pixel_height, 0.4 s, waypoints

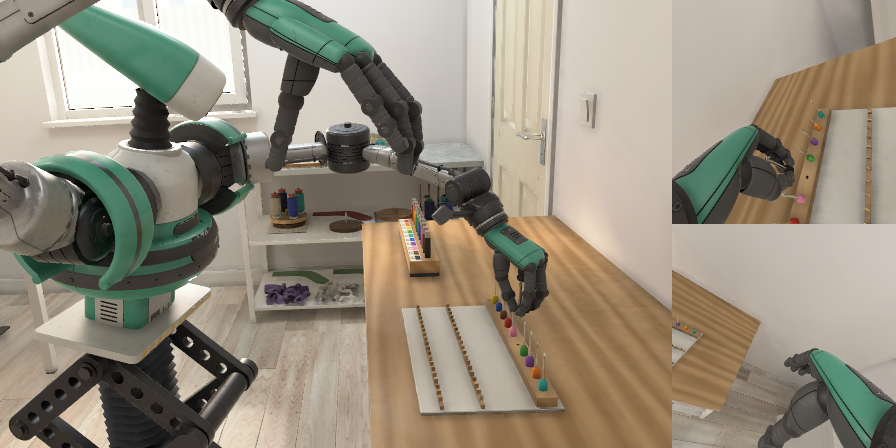R -1 87 507, 0 100 0, 97 0 -23, 96, tips 15 -12 123, 21 106 124, 4 106 125, -13 107 122, -28 104 102. L 286 429 926, 4 100 -2, -68 5 73, 3, tips 15 -37 124, 24 -56 125, 6 -56 125, -10 -40 59, -21 -40 53. Base. Camera 522, -1 28 96, 100 5 0

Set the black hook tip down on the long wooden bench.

R339157434 L503261154500485500497t502483493i498510496m500508496r500499498l500499499 B500500500
